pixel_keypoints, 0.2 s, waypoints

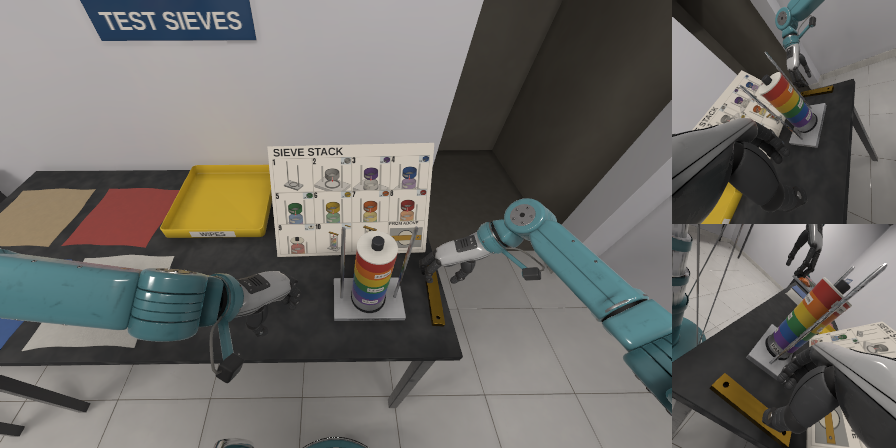R 247 125 668, -2 67 74, -99 -10 5, 40, tips 15 19 125, 21 74 125, 4 74 125. L -104 162 507, 0 67 74, -63 58 -52, 48, tips 15 -15 125, 21 -79 125, 4 -78 125. Base. Head 0 48. Camera 1447, 0 -67 -74

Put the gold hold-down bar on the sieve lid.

R619542531612588528590585526t500500500i500500500m500500500 L428582500425659497455612503t500500500i500499500m500500500 B500500500
